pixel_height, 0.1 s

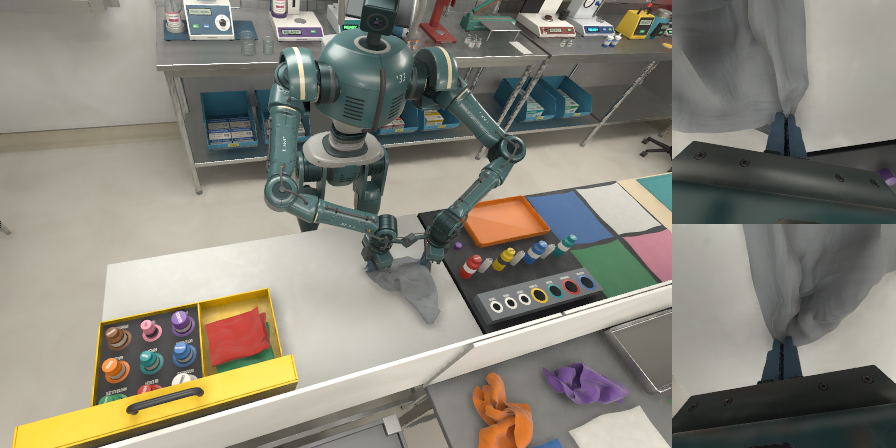R 232 941 592, 0 100 0, 38 0 -92, 2. L 415 941 631, 1 100 1, 12 -1 99, 3. Base. Camera 961, 10 77 63, 99 -13 0

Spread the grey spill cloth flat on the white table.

R371263051500503500499 L426257045500493500497 B500500500
